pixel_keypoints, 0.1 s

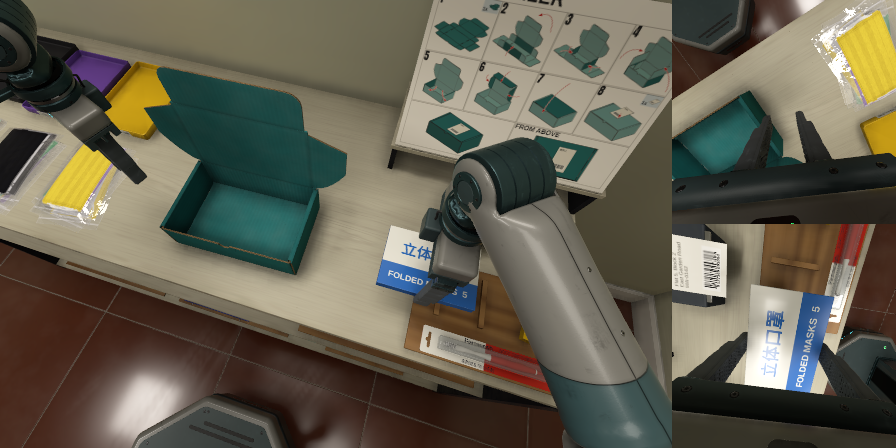R 158 72 537, -1 44 90, -29 86 -42, 109. L -380 -101 578, -1 44 90, -79 -56 27, 39. Base. Camera 629, 0 -44 -90

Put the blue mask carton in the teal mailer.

R561494515557494509541590514 L247345500 B500500500
